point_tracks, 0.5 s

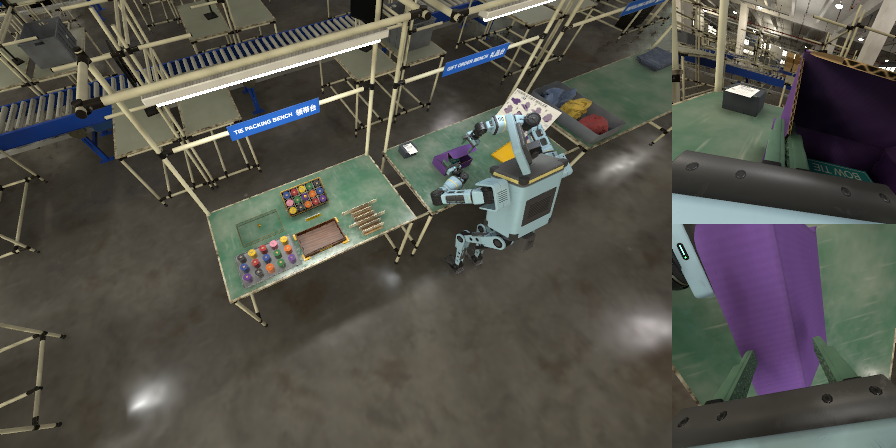R 1006 -596 2108, -5 36 93, -43 -85 31, 73. L 870 -504 2176, -47 -75 46, 88 -44 18, 2. Base. Camera 2548, -4 -52 -85
0: (473.2, 135.7, 1.996)
1: (468.6, 150.6, 2.094)
2: (461.7, 141.4, 2.122)
10: (454.1, 169.8, 2.121)
11: (445.1, 159.3, 2.178)
12: (442.9, 160.4, 2.174)
base: (0.000, 0.000, 0.000)

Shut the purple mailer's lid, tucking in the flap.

0: (466.6, 137.0, 2.058)
1: (464.2, 152.3, 2.143)
2: (456.8, 144.4, 2.184)
10: (454.1, 169.5, 2.119)
11: (444.9, 159.2, 2.178)
12: (442.9, 160.2, 2.175)
